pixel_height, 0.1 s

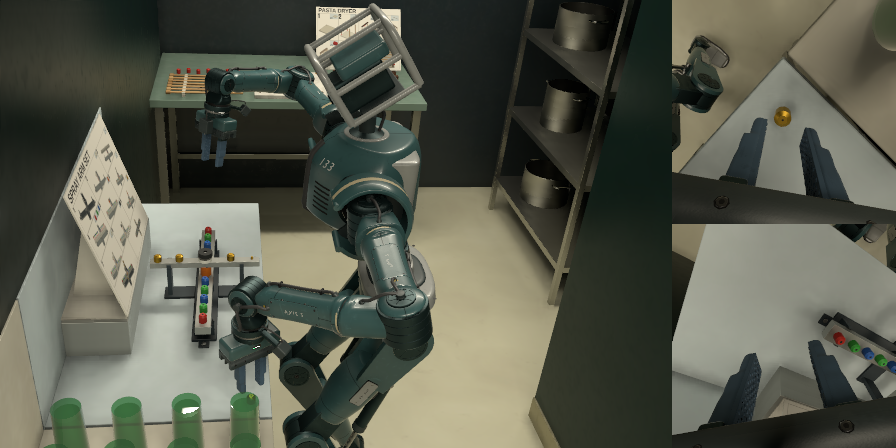R -280 828 1741, -10 99 -12, 76 0 -65, 44. L -109 989 1068, 1 100 0, -80 1 -61, 31. Base. Camera 1043, 3 50 87, 100 -6 0

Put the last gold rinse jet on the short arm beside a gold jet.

R211158216 L249383048500500500500 B500500500
